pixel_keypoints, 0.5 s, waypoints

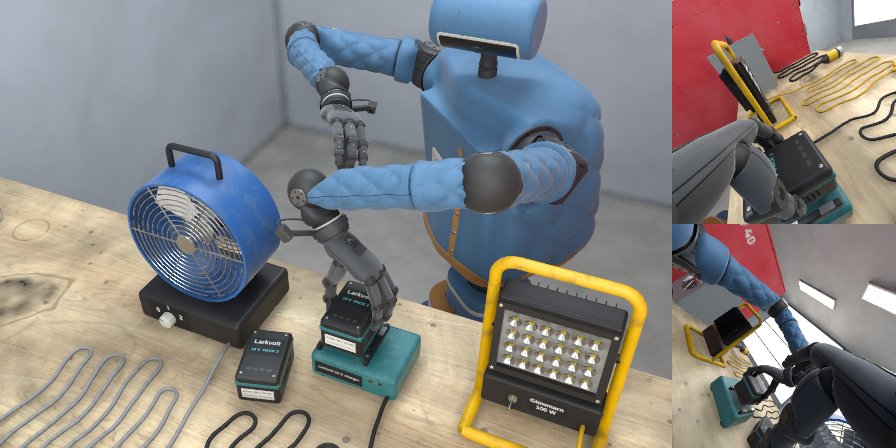R 24 -109 1334, -5 99 -10, 24 -9 -97, 96, tips 17 -11 122, 29 104 124, 6 105 125, -18 105 121. L 30 149 1179, -6 90 44, -90 -24 37, 70, tips 16 -5 124, 28 -91 125, 6 -92 125, -17 -91 121. Camera 943, -3 -80 -60

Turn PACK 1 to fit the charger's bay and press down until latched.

R514323500t500499500i500500500m500500500r500500501 L521543505496624503536644507t503465495i499520500m500512499r500506500
